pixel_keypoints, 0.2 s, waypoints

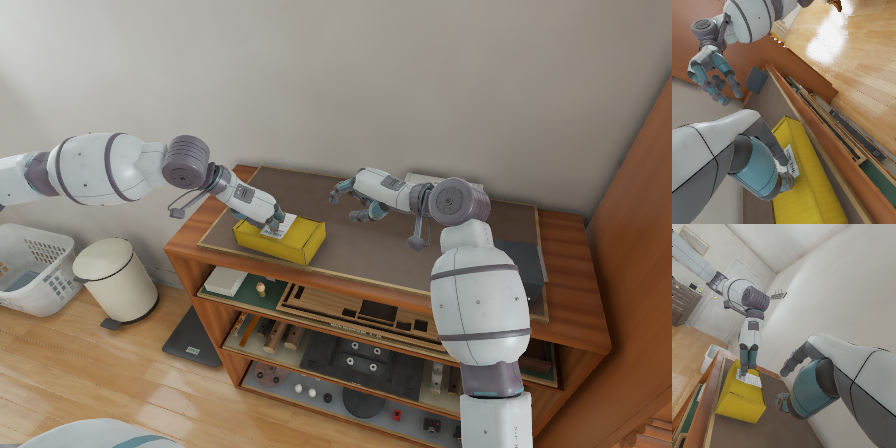R 34 -29 827, -40 36 84, -65 -76 1, 12, tips 21 47 153, 30 103 157, 9 56 79. L -172 2 935, 10 38 92, -96 -20 18, 4, tips 22 -41 153, 23 -76 156, 8 -54 93. Base. Camera 715, -5 -74 -68

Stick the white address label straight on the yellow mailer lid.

R543443503519485503512473503t501500500i500500500m500500500 L425465518432494516443498515t500500500i498489501m500500499 B500500500
